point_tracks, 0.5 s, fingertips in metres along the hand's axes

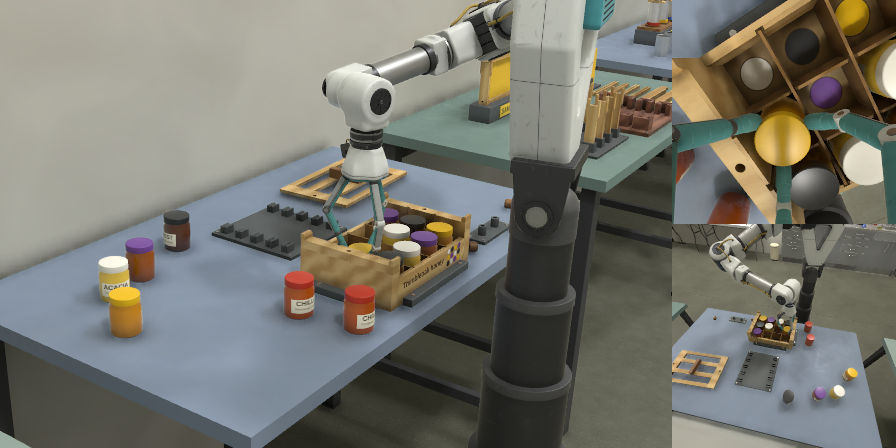R 49 48 1825, -2 93 37, 100 5 -7, 47, tips 0 -30 199, 25 13 199, -27 15 199. Base. Camera 800, 3 -93 -37
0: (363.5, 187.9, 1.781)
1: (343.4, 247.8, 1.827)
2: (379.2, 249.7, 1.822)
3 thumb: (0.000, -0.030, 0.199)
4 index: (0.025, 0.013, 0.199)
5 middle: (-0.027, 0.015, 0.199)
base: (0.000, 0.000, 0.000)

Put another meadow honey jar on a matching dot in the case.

0: (363.7, 182.8, 1.778)
1: (342.2, 242.7, 1.824)
2: (380.6, 244.9, 1.819)
3 thumb: (0.000, -0.033, 0.199)
4 index: (0.028, 0.015, 0.199)
5 middle: (-0.030, 0.016, 0.199)
